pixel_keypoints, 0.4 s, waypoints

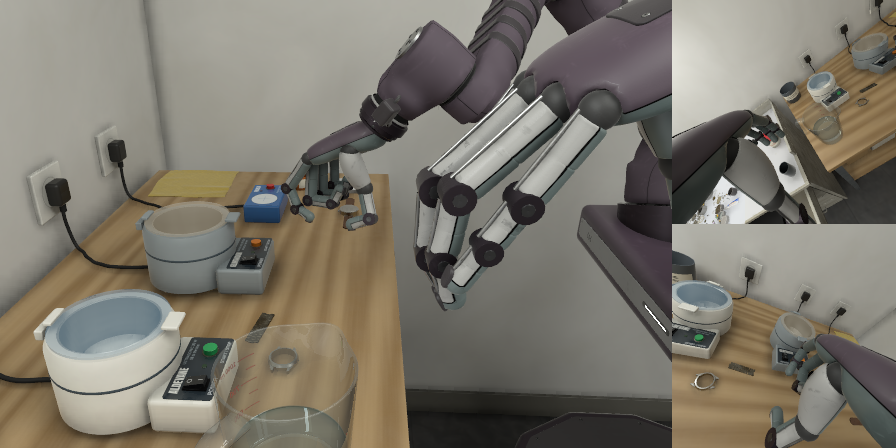R -9 6 733, -8 96 26, -91 -17 38, 28, tips 15 11 122, 15 73 123, 7 35 80, -9 32 70, -22 32 62. L 126 23 286, 0 91 42, 100 2 -6, 114, tips 15 24 137, 21 -109 141, 4 -109 141, -13 -110 136, -28 -111 118. Camera 1259, 0 -91 -42

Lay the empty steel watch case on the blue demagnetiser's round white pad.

R462515405470666396435647407t500500500i500500500m500500500r501500500l500500500 L787203500
